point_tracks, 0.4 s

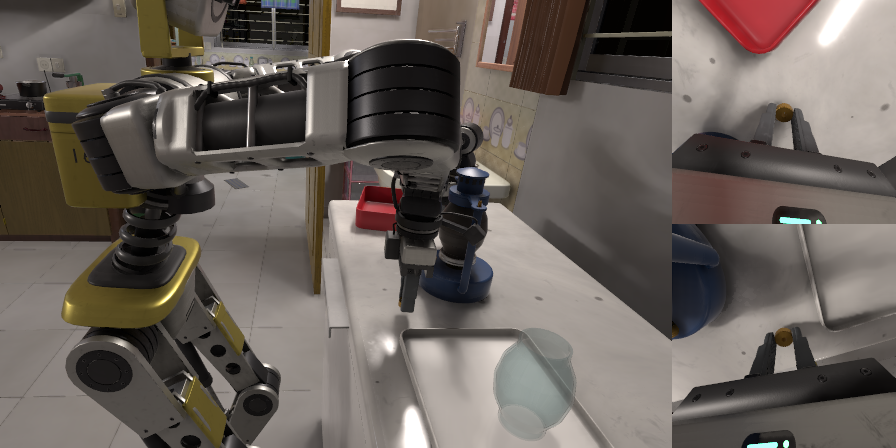R 116 122 682, -6 92 40, -7 39 -92, 24. L 258 14 948, -5 92 40, 91 -12 39, 23. Base. Camera 412, 5 -92 -40
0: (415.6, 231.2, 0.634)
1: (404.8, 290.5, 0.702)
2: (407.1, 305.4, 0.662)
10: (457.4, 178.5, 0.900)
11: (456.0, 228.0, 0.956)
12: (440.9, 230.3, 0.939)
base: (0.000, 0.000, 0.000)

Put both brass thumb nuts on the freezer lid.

0: (413.1, 243.8, 0.642)
1: (404.1, 298.1, 0.719)
2: (405.0, 320.4, 0.661)
10: (455.2, 187.8, 0.909)
11: (458.2, 235.7, 0.969)
12: (435.6, 239.5, 0.944)
